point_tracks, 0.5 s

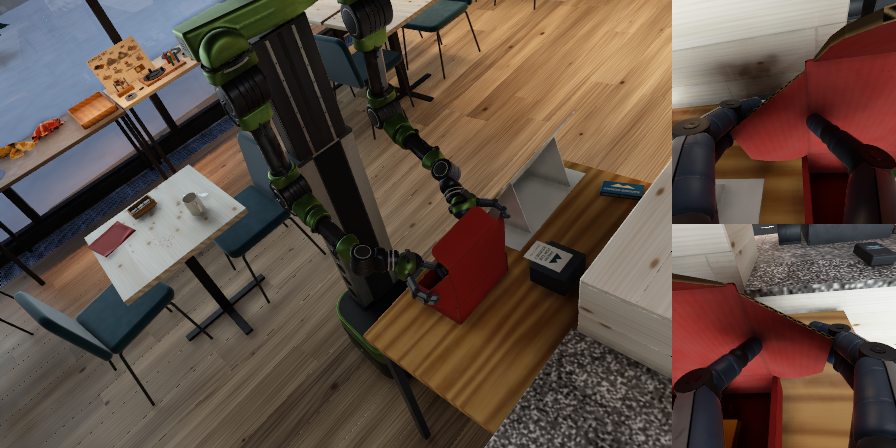R 290 181 1333, 74 55 -39, -67 65 -36, 46, tips 0 -30 146, 12 30 147, -12 37 147. L 481 0 1423, 77 49 -41, -59 79 -18, 47, tips 0 30 145, 12 -28 146, -12 -39 147. Base. Camera 2102, -30 -68 -66
0: (405.1, 263.2, 1.380)
1: (446.5, 280.1, 1.345)
2: (432.4, 296.7, 1.321)
3: (0.000, -0.030, 0.146)
4: (0.012, 0.030, 0.147)
5: (-0.012, 0.037, 0.147)
10: (461.6, 203.8, 1.472)
11: (491.3, 231.8, 1.417)
12: (503.2, 214.1, 1.429)
13: (0.000, 0.030, 0.145)
14: (0.012, -0.028, 0.146)
15: (-0.012, -0.039, 0.147)
base: (0.000, 0.000, 0.000)

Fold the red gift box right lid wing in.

0: (406.7, 248.1, 1.418)
1: (445.5, 266.4, 1.381)
2: (433.1, 280.0, 1.361)
3: (0.000, -0.018, 0.146)
4: (0.012, 0.032, 0.147)
5: (-0.012, 0.038, 0.147)
10: (448.4, 206.1, 1.484)
11: (475.4, 234.8, 1.428)
12: (486.6, 222.4, 1.447)
13: (0.000, 0.021, 0.145)
14: (0.012, -0.028, 0.147)
15: (-0.012, -0.038, 0.147)
